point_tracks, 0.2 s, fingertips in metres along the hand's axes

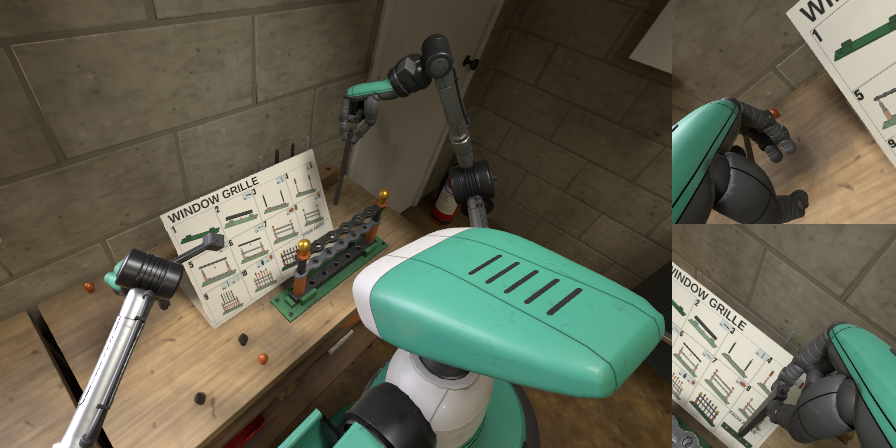R 29 -186 750, -28 80 53, -86 -46 24, 0, tips 14 36 124, 18 55 125, 6 44 66, -10 40 59, -20 38 57. L -330 129 652, -14 68 72, 70 58 -41, 35, tips 15 -22 124, 24 -72 125, 6 -72 125, -10 -40 66, -22 -39 59. Base. Camera 815, 15 -69 -71
0: (367.6, 77.2, 0.686)
1: (353.1, 137.0, 0.748)
2: (344.9, 133.2, 0.753)
3 thumb: (0.014, 0.036, 0.124)
4 index: (0.018, 0.055, 0.125)
5 middle: (0.006, 0.044, 0.066)
6 ring: (-0.010, 0.040, 0.059)
7 little: (-0.020, 0.038, 0.057)
10: (138.3, 253.3, 0.565)
11: (162.8, 303.8, 0.640)
12: (147.9, 283.8, 0.663)
13 thumb: (0.015, -0.022, 0.124)
14 index: (0.024, -0.072, 0.125)
15 middle: (0.006, -0.072, 0.125)
16 ring: (-0.010, -0.040, 0.066)
17 little: (-0.022, -0.039, 0.059)
base: (0.000, 0.000, 0.000)

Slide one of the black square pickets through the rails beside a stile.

0: (358.8, 86.1, 0.650)
1: (346.6, 148.8, 0.711)
2: (337.4, 145.4, 0.714)
3 thumb: (0.017, 0.052, 0.118)
4 index: (0.019, 0.039, 0.119)
10: (137.7, 253.2, 0.565)
11: (162.4, 303.6, 0.640)
12: (147.7, 283.6, 0.663)
13 thumb: (0.016, -0.022, 0.124)
15 middle: (0.005, -0.072, 0.125)
16 ring: (-0.010, -0.040, 0.065)
17 little: (-0.021, -0.039, 0.059)
